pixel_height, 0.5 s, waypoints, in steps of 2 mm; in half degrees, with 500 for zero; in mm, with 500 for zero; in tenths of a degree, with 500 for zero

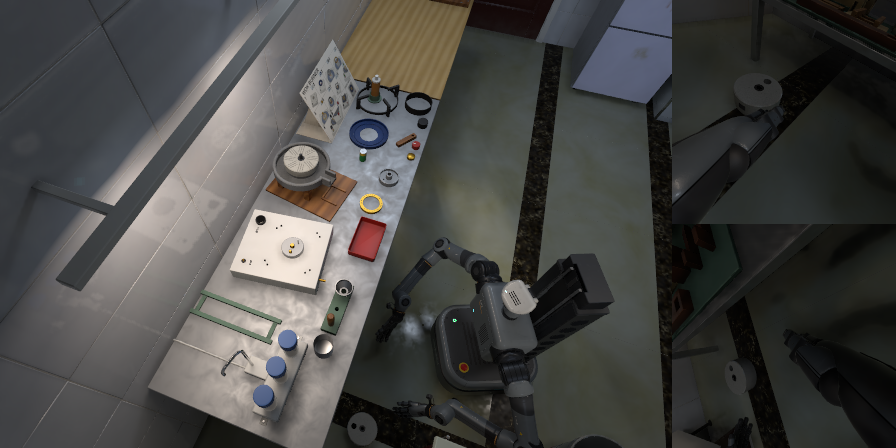R 277 2051 580, 0 10 -99, -46 88 9, 28, tips 58 103 74, 33 142 97, 6 153 102, -22 144 97. L 365 2130 333, -11 67 73, 79 -39 47, 28, tips 58 -103 74, 33 -142 96, 6 -153 101, -22 -144 97. Base. Camera 2293, 0 85 53, 100 0 0

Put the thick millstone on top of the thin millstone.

R388343095500500500499t500500500i500500500r500499501 L408397055t500500500i500500501m500499500r500499500 B500500500
